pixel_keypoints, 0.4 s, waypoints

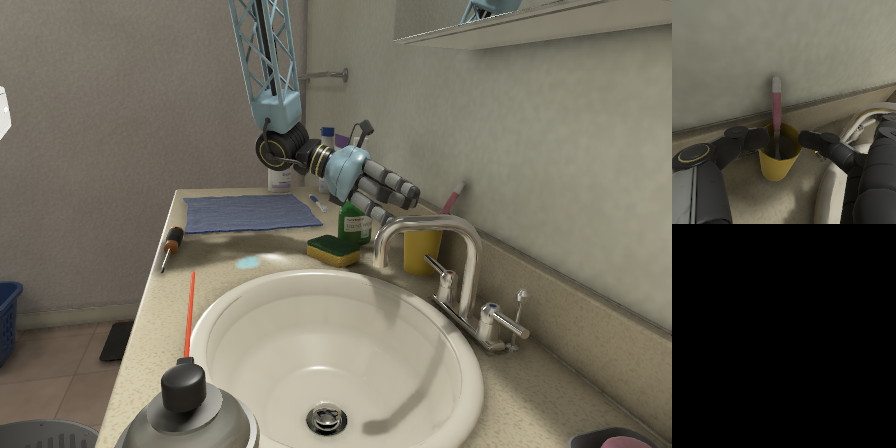R 146 -41 771, 90 41 -15, -24 19 -95, 35, tips 0 -30 158, 30 123 159, 0 28 160, -30 123 159. Camera 323, 4 -95 -30

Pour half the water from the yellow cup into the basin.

R489457493550487503547500497t500499500i500502498m500500500r500502498
